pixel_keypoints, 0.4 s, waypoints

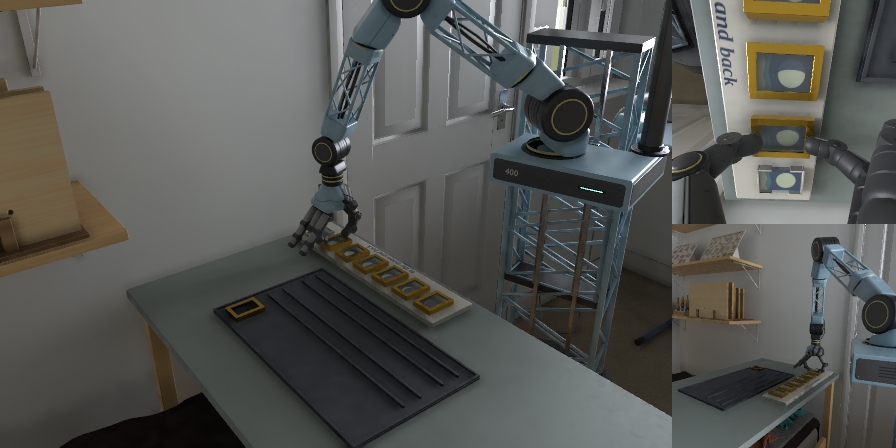R -4 43 1855, 3 90 44, -82 27 -50, 49, tips 0 -38 159, 30 124 157, 0 35 161, -30 124 157. Base. Camera 882, -3 -90 -43

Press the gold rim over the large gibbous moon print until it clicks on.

R496476506508526507487538504t500500500i500502498m500501501r500502498 B500500500
